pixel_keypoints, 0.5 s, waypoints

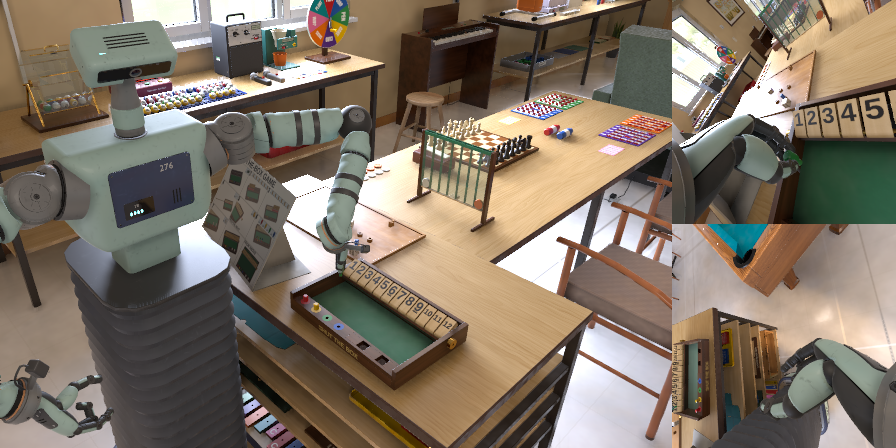R -383 283 929, 44 -19 88, 31 95 6, 28, tips 13 11 104, 13 67 105, 5 37 62. L 12 118 1518, -1 87 50, -5 50 -87, 6, tips 12 -31 104, 20 -51 105, 5 -48 104. Base. Camera 973, 1 -87 -50

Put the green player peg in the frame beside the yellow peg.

R200813500261733499272779500t500500500i500500500m500500500 L490553440489615444490609440t501492497i499505498m500503498 B500500500
